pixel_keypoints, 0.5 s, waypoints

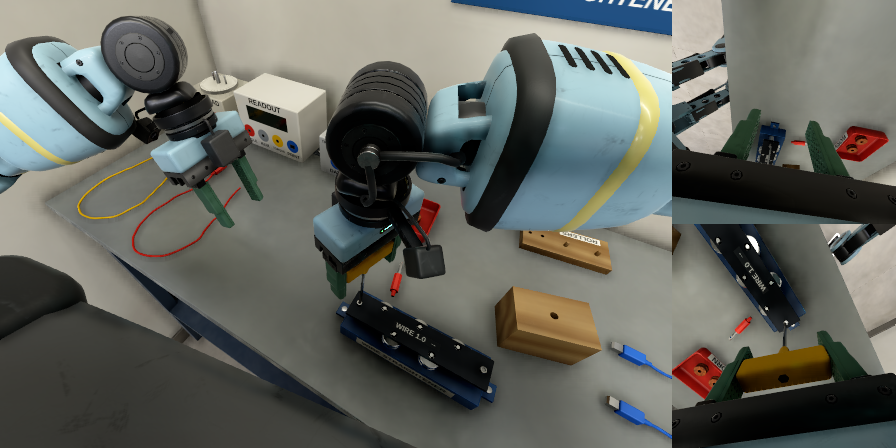R 36 58 391, 2 65 76, -78 49 -39, 75. L -143 -28 452, 28 75 60, 51 -65 56, 54. Base. Camera 484, 0 -65 -76

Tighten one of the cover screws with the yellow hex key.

R533469488540531502510605480 L359359500420450500386495500 B500500500
